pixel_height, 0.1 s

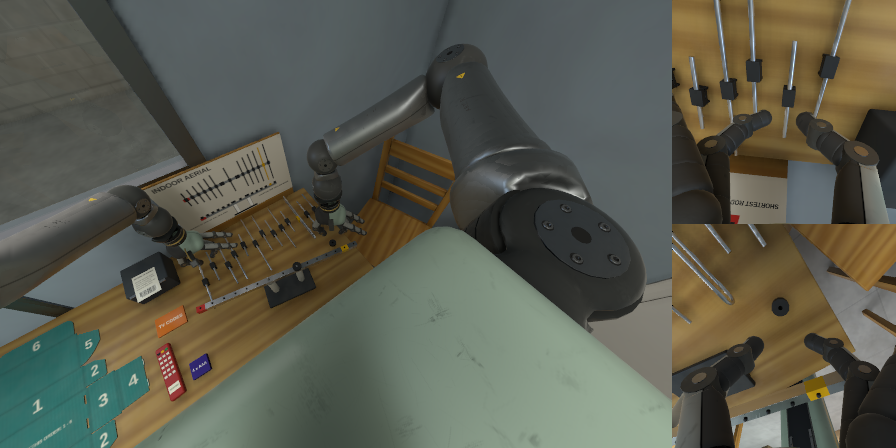R -10 653 387, 5 100 0, 100 -5 8, 39, tips 0 -29 145, 23 103 129, 0 27 147, -23 103 129. L -431 687 305, 5 100 3, -80 6 -60, 23, tips 0 21 145, 23 -100 132, 0 -19 146, -23 -102 129. Base. Camera 759, 0 84 54, 100 0 0

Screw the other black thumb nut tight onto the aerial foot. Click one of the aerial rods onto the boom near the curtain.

R333234069500498500499t500500500i500500500m500501500r500500500 L204257072500500500501t500500500i500496496m500500500r500500500 B500500500
